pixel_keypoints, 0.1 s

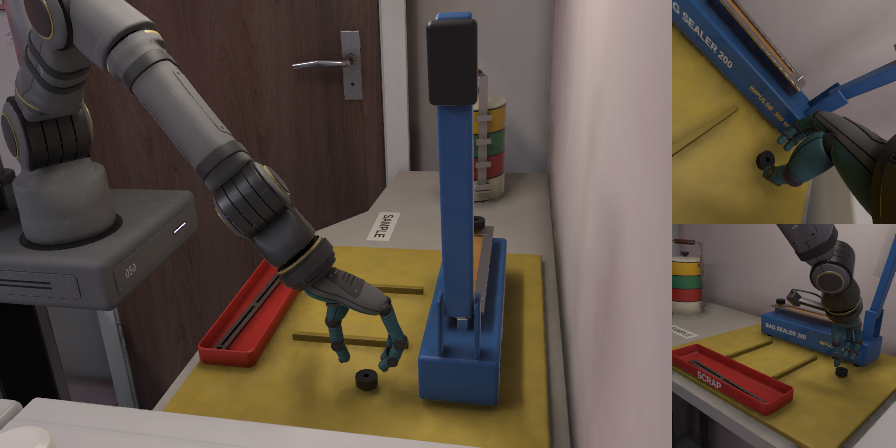R 32 147 775, 7 92 39, 97 3 -25, 34, tips 13 16 105, 18 62 105, 3 63 105. Base. Camera 491, -7 -92 -39

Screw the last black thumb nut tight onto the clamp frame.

R521560504t500500500i500500500m500500500 B500500500
